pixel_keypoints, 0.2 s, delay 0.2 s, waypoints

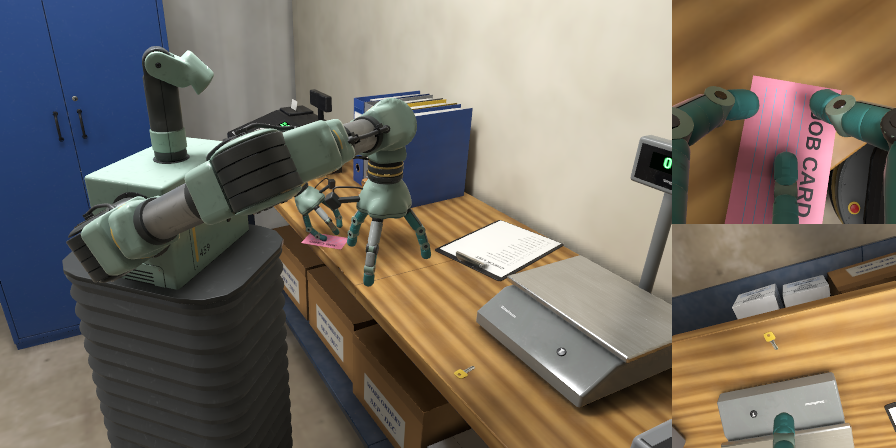R 83 57 956, 0 90 43, 34 -41 85, 142, tips 0 -82 147, 71 41 147, -71 41 147. L -9 16 1580, 62 75 23, 22 12 -97, 46, tips 0 27 146, 23 -13 147, -35 -18 149. Camera 737, -1 -90 -43

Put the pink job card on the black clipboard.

R546454500532579500556517500 L457459502487504496483501502t500500501i501499500m499499500
